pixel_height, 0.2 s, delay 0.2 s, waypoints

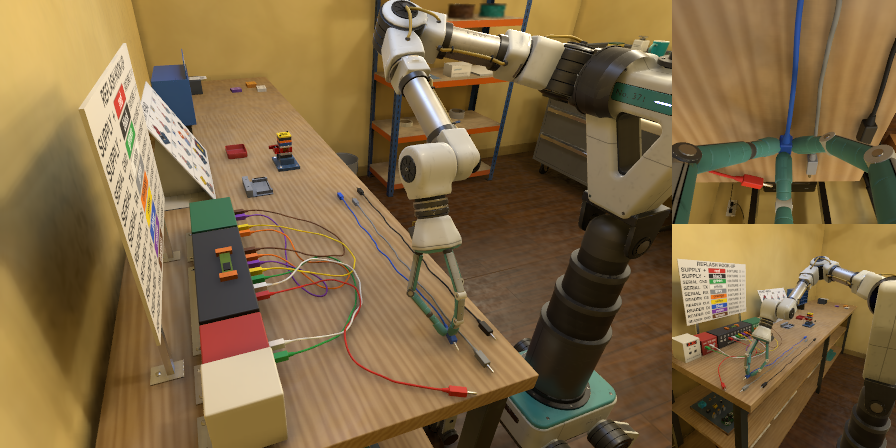R 202 536 514, 16 87 -47, 96 -25 -14, 7, tips 0 -10 199, 10 8 199, -6 3 197. Base. Camera 567, 0 53 85, 100 0 0

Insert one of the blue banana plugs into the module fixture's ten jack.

R417284088500530500493t500508497i490489495m502500500 B500501500
